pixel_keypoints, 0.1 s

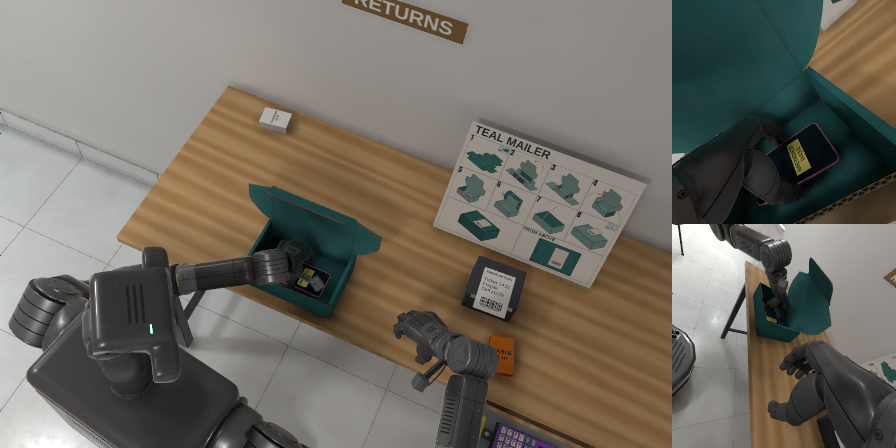R 157 259 1401, -11 45 89, -55 -77 32, 49, tips 15 15 124, 21 79 126, 4 79 125, -13 80 122, -28 81 110. L -91 120 1617, -5 53 85, -41 76 -50, 67, tips 15 -5 125, 24 -86 125, 6 -87 125, -10 -42 56, -22 -41 51. Base. Camera 2257, 5 -53 -85

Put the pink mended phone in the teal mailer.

R585654500583702499562658501t499500500m500500501r500500500l500500500 L463535501456588503468555498t500494500i500502500m500502500r500499500l500500500 B500500500
